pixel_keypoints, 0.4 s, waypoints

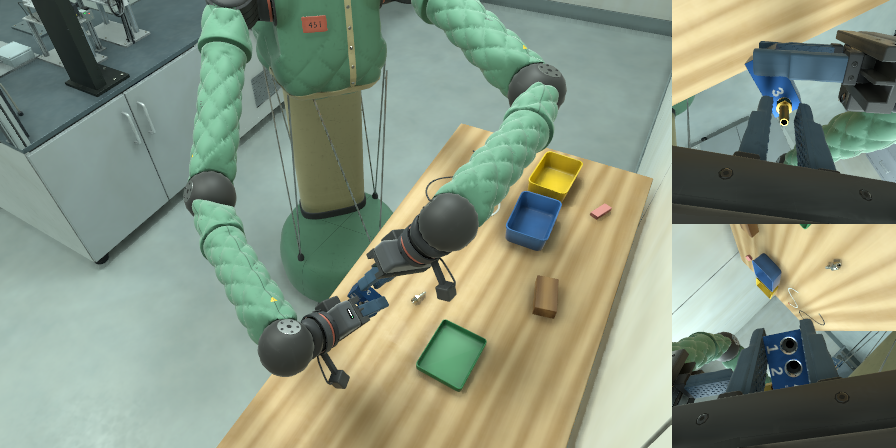R 72 154 938, 72 -19 66, -50 51 70, 30. L 63 104 909, -51 51 69, -79 5 -61, 22. Camera 967, -7 -68 -73

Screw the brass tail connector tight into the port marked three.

R493653502543621513537628491 L612502480
